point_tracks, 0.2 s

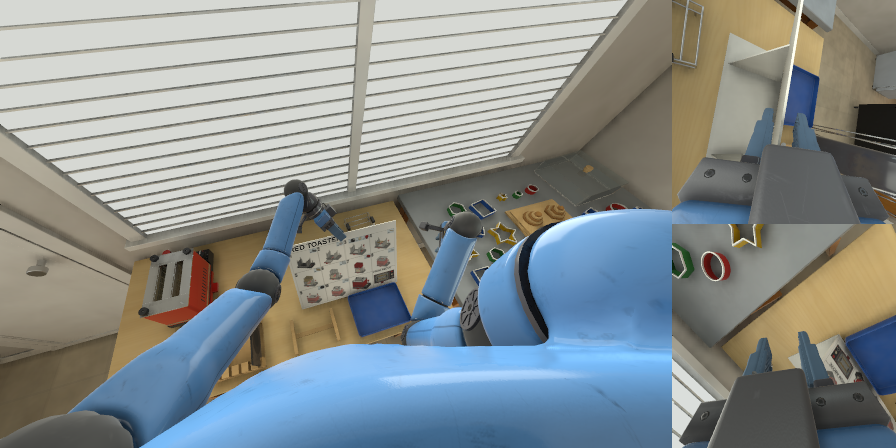R 377 75 811, 14 32 94, -19 94 -29, 36. L 15 37 806, 63 63 46, 24 41 -88, 28. Base. Camera 952, 0 -56 -83
0: (450.8, 234.8, 0.698)
1: (439.6, 236.2, 0.819)
2: (438.8, 251.1, 0.803)
10: (316.9, 211.8, 0.750)
11: (340.9, 236.4, 0.785)
12: (337.5, 230.5, 0.827)
base: (0.000, 0.000, 0.000)

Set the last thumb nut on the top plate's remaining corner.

0: (450.8, 234.8, 0.698)
1: (439.6, 236.2, 0.819)
2: (438.8, 251.2, 0.803)
10: (316.7, 211.5, 0.750)
11: (340.6, 236.3, 0.784)
12: (337.2, 230.3, 0.826)
